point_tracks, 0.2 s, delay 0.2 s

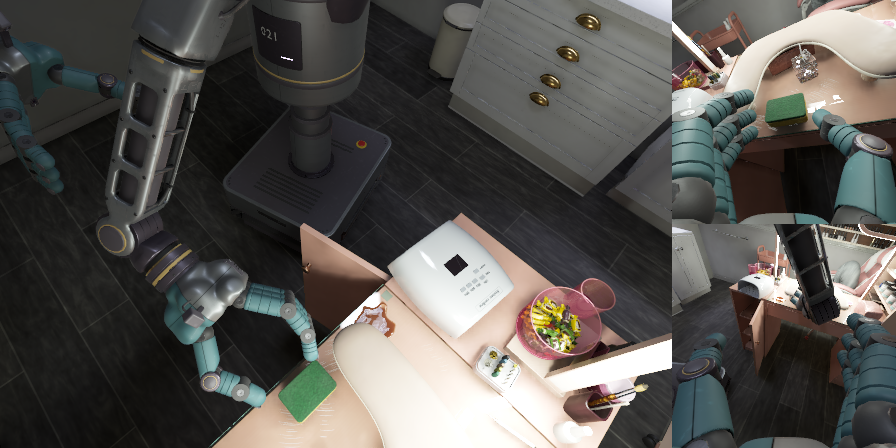R -434 -169 683, 80 59 7, -44 67 -59, 202, tips 0 -119 232, 37 116 235, 0 116 235, -37 116 235. L -101 253 662, 69 71 13, -71 70 -8, 99, tips 0 66 232, 37 -62 235, 0 -62 235, -37 -62 235. Camera 1534, 5 -52 -85
0: (43.8, 91.1, 0.675)
1: (144.6, 102.6, 0.749)
2: (45.2, 166.4, 0.618)
3: (0.000, -0.119, 0.232)
4: (0.037, 0.116, 0.235)
5: (0.000, 0.116, 0.235)
6: (-0.037, 0.116, 0.235)
10: (229.4, 319.5, 0.646)
11: (254.4, 389.3, 0.657)
12: (302.1, 340.5, 0.666)
13: (0.000, 0.066, 0.232)
14: (0.037, -0.062, 0.235)
15: (0.000, -0.062, 0.235)
16: (-0.037, -0.062, 0.235)

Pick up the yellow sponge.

0: (43.8, 91.2, 0.675)
1: (144.6, 102.5, 0.749)
2: (45.3, 166.4, 0.618)
10: (244.7, 333.7, 0.656)
11: (268.7, 403.1, 0.665)
12: (315.9, 355.1, 0.674)
13: (0.000, 0.065, 0.232)
16: (-0.037, -0.063, 0.235)
